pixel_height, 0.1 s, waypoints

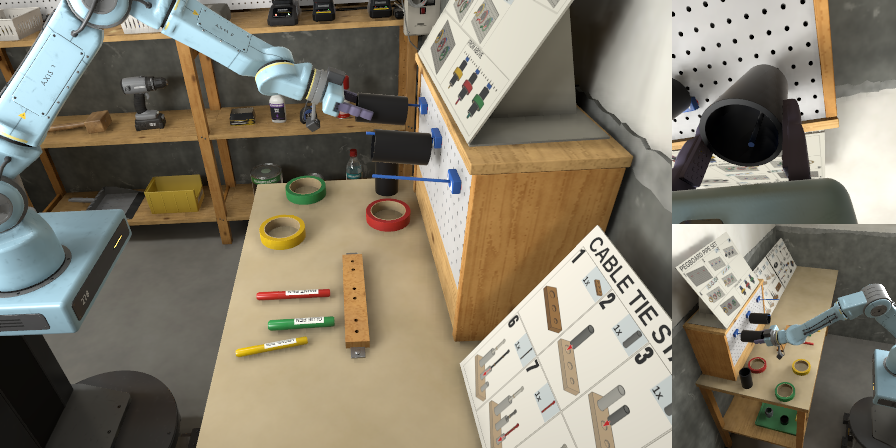R 40 387 984, 92 39 1, -1 0 100, 56. Camera 643, -3 57 82, 100 5 0

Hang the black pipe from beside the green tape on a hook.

R372105248500501500491
